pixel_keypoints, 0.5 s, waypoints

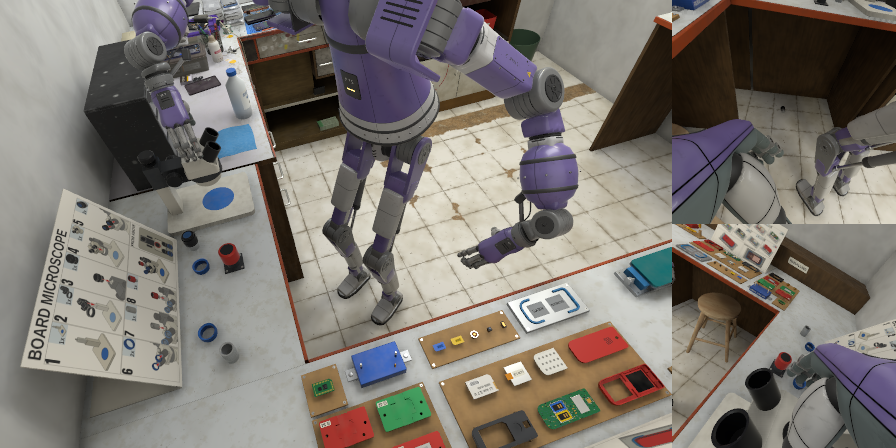R -365 -220 991, 16 54 83, 31 77 -56, 96, tips 15 -20 119, 21 113 121, 4 112 122, -12 112 119. L 396 54 1065, -3 1 100, 78 -63 3, 96, tips 15 12 123, 21 -106 124, 4 -106 125, -13 -107 122. Base. Camera 1584, -8 -64 -77

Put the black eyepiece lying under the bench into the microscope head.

R357229441377278449383318446t499501500i500500499m500501499r500501499 L660530500m500500500 B500500500
